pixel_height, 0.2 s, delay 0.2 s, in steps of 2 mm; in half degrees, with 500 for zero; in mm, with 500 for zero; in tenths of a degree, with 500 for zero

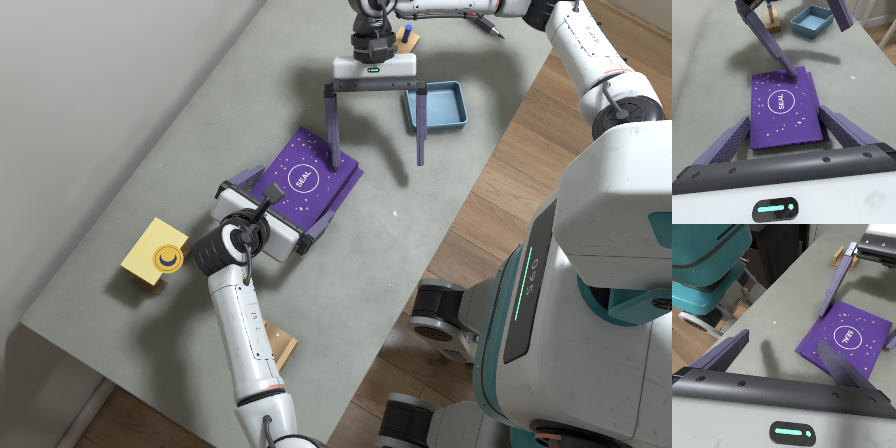R 168 1087 505, 12 69 -71, -98 21 3, 127. L 28 1120 445, 38 70 60, 84 2 -55, 128. Base. Camera 1940, 8 94 33, 100 -9 0

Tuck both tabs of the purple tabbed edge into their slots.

R376142441502506498463 L286190436505492496500 B500500500
